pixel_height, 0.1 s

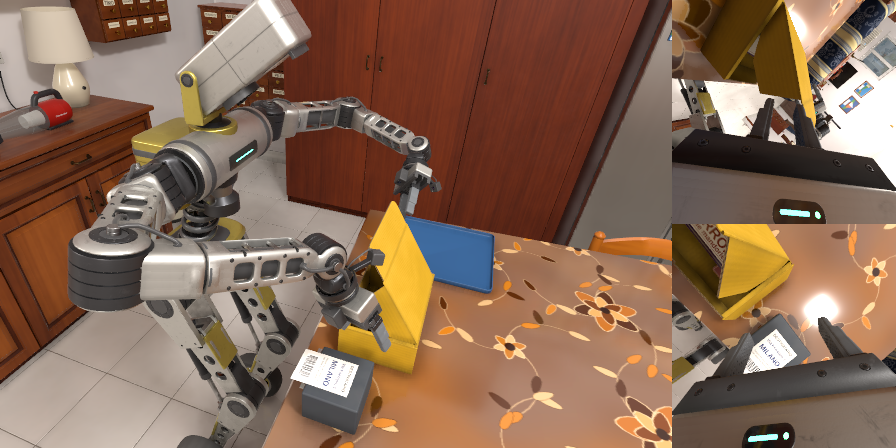R 77 578 529, 39 92 10, 69 -22 -69, 90. L 202 532 893, -24 48 -84, 34 -77 -54, 28. Base. Camera 751, 2 54 84, 100 -4 0

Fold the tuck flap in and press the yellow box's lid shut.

R362317193490479520512 L403207238484496533500 B500500500
